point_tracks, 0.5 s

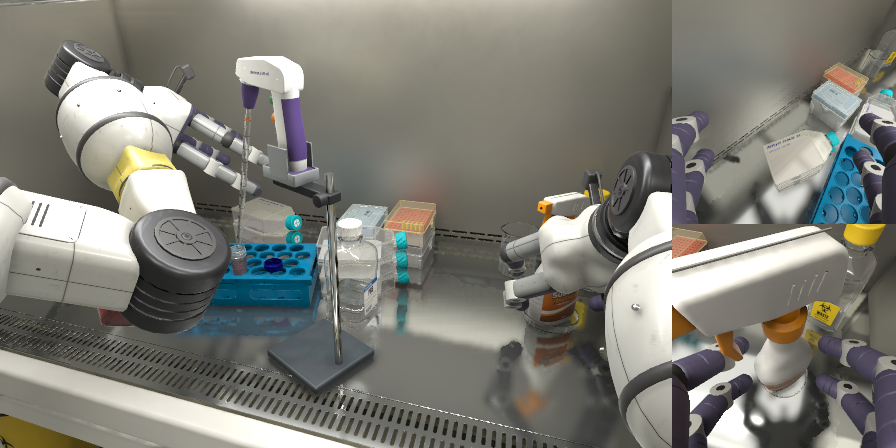R 366 100 780, 10 37 92, 99 -1 -11, 94, tips 29 -60 234, 29 60 234, -29 60 234, -29 -60 234. L -203 -138 1019, 74 37 56, 44 36 -82, 202, tips 29 117 235, 29 -117 234, -29 -117 234, -29 117 234. Camera 501, -5 -91 -41
0: (585.1, 262.1, 0.669)
1: (521.3, 283.5, 0.786)
2: (593.5, 283.8, 0.774)
3: (0.029, -0.060, 0.234)
4: (0.029, 0.060, 0.234)
5: (-0.029, 0.060, 0.234)
6: (-0.029, -0.060, 0.234)
10: (189.8, 132.2, 0.951)
11: (256.4, 173.0, 0.928)
12: (227.4, 147.0, 1.110)
13: (0.029, 0.117, 0.235)
14: (0.029, -0.117, 0.234)
15: (-0.029, -0.117, 0.234)
16: (-0.029, 0.117, 0.234)

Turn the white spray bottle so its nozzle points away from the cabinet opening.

0: (585.0, 262.2, 0.669)
1: (534.3, 283.6, 0.784)
2: (580.2, 283.7, 0.776)
3: (0.029, -0.036, 0.235)
4: (0.029, 0.042, 0.235)
5: (-0.029, 0.036, 0.235)
6: (-0.029, -0.036, 0.234)
10: (189.7, 132.1, 0.951)
11: (256.3, 172.9, 0.928)
12: (227.3, 147.0, 1.110)
